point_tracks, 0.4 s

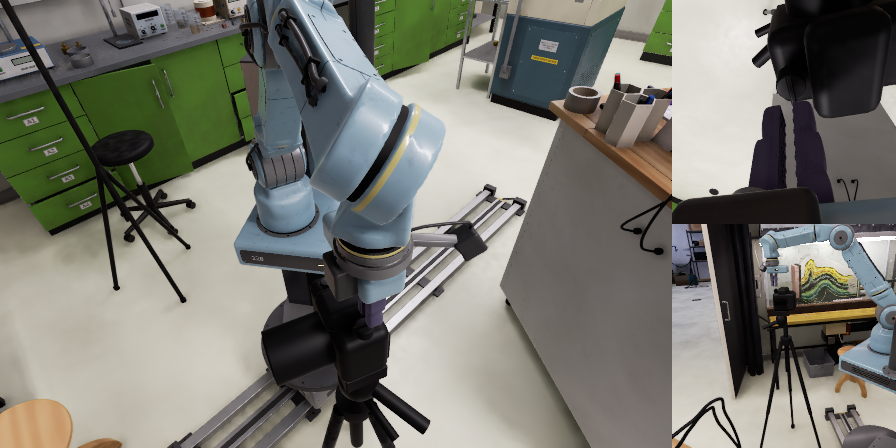R 38 92 400, 5 74 67, -38 -61 70, 7. Base. Camera 1565, -6 -74 -67
0: (372.1, 227.1, 0.320)
1: (376.5, 320.5, 0.391)
2: (365.2, 301.2, 0.409)
base: (0.000, 0.000, 0.000)

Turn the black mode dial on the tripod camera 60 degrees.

0: (369.4, 235.5, 0.331)
1: (374.4, 325.5, 0.401)
2: (362.8, 305.3, 0.421)
